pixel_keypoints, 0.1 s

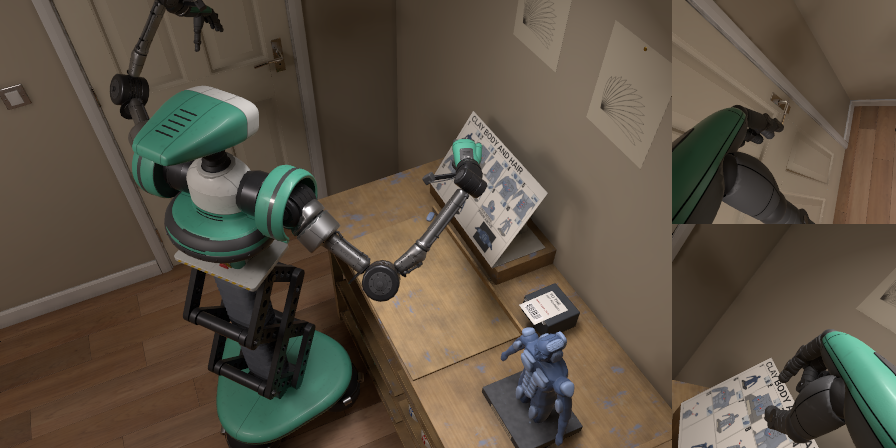R 342 -180 1733, 14 12 98, 0 -99 12, 16, tips 15 25 124, 15 69 125, 7 44 74, -10 40 66, -21 39 60. L -392 -573 1915, 8 67 74, -47 68 -56, 96, tips 15 12 123, 21 -106 124, 4 -106 125, -13 -107 122, -28 -104 102. Base. Camera 1633, -9 -67 -74

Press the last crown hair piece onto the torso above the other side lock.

R619394520618417518620403517t500500500i500500500m500500500r500500500l500500499 L363167501
